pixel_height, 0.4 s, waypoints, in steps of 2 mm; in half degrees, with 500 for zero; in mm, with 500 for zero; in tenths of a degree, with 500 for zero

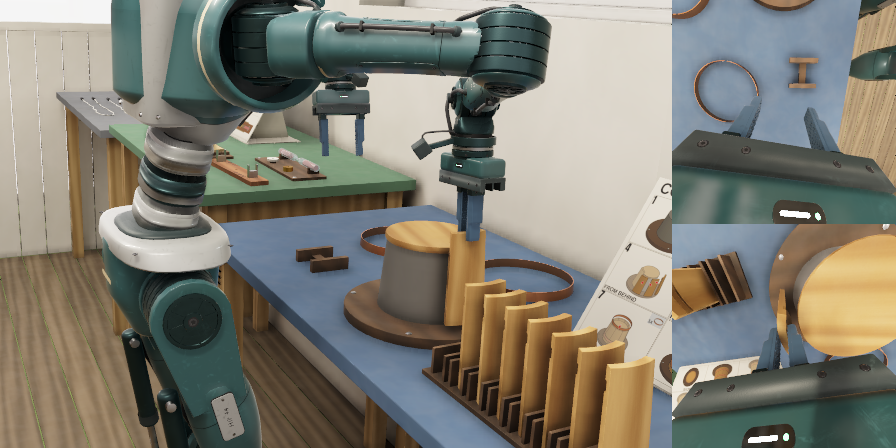R 224 351 1207, 3 100 -7, -44 8 90, 12. L 27 307 1617, 7 97 -24, -97 1 -25, 61. Base. Camera 1330, 1 28 96, 100 -4 0

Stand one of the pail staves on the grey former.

R462233486501503500488 L341149511
